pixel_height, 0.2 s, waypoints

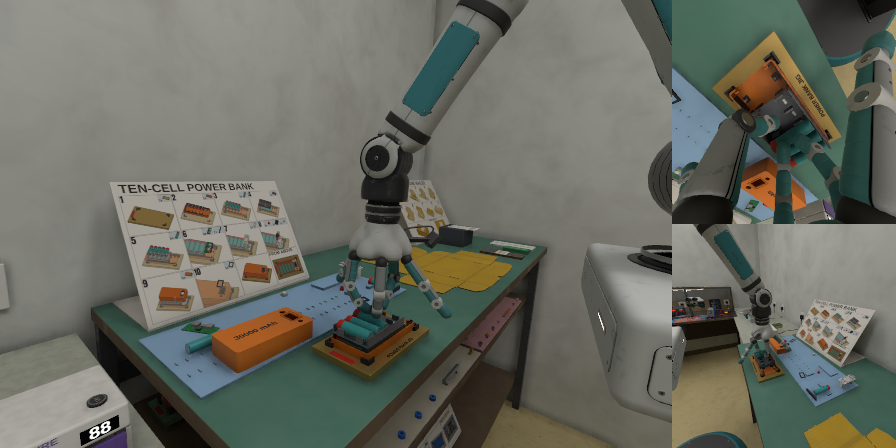R 78 233 548, -2 100 -1, -65 -2 -76, 24, tips 0 -22 147, 111 -36 131, 12 17 146, -11 14 145, -112 -36 130. Base. Camera 305, 1 16 99, 100 -3 0

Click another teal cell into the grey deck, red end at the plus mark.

R376314055500500498524t500500500i502499497m504508504r485523509l500500500 B500501500
